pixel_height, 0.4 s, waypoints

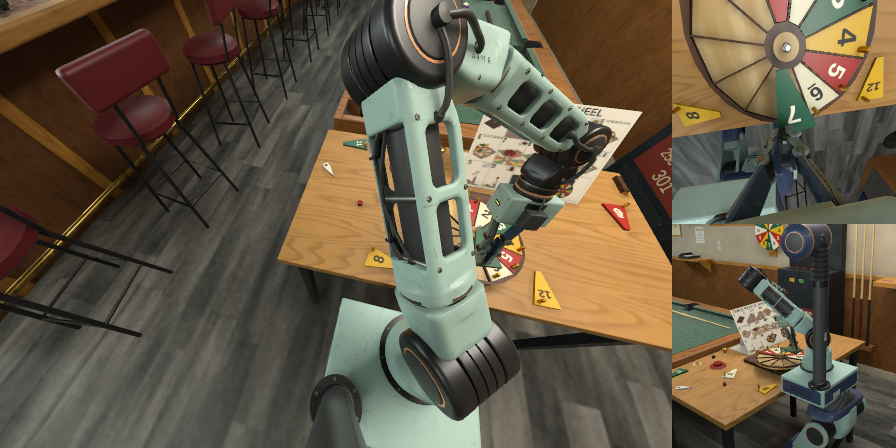R 364 508 218, -6 95 -31, 99 2 -12, 9. Base. Camera 660, 0 86 52, 100 0 0

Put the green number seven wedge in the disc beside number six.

R476264113499512500491 B500500500
